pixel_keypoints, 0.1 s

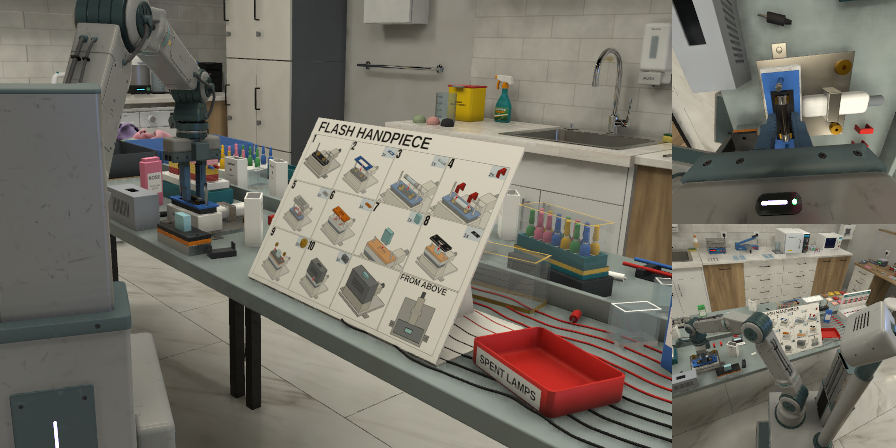R -302 -64 1431, -3 97 25, 76 -14 63, 21. Base. Camera 384, 2 -97 -25

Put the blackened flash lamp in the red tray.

R356371500 B500500500
